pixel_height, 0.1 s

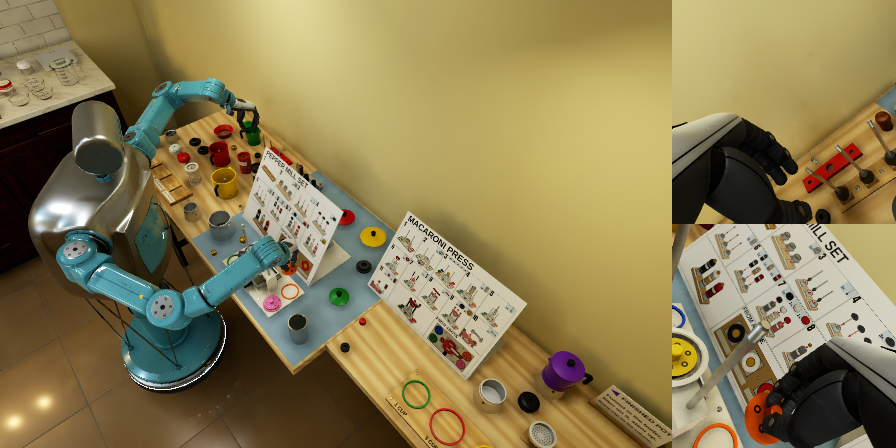R -151 1054 770, 0 100 0, 39 0 92, 5, tips 15 36 124, 23 57 126, 6 56 125. L -346 983 1393, 0 100 0, -71 1 -71, 28, tips 15 -25 125, 24 -69 126, 6 -68 126. Base. Camera 1199, 0 75 67, 100 0 0

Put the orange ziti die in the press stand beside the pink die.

R287276095499494500495t501510497i499494498m500496498 L248125217500500500501t500499500i500500500m500500500 B500500500
